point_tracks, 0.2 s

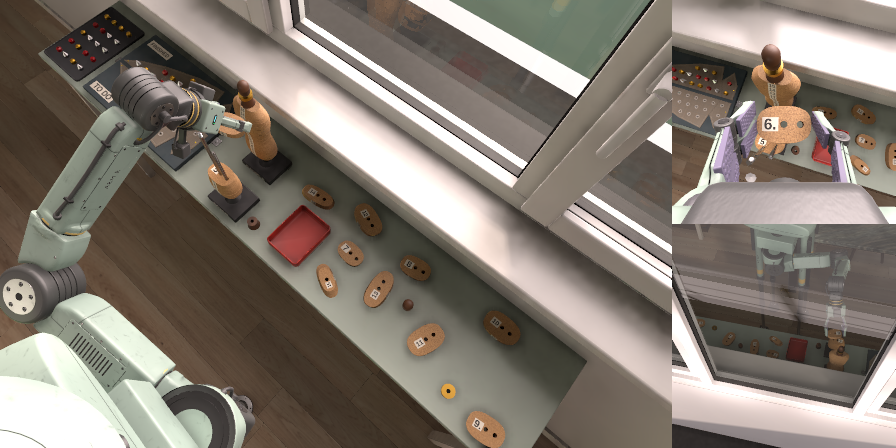R -220 -213 852, 24 -12 96, 90 40 -18, 70. Base. Camera 1006, -2 -40 -92
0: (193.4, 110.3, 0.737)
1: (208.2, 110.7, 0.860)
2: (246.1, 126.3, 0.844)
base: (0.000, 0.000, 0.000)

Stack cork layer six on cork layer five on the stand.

0: (167.1, 101.3, 0.723)
1: (194.5, 102.9, 0.846)
2: (225.8, 124.2, 0.825)
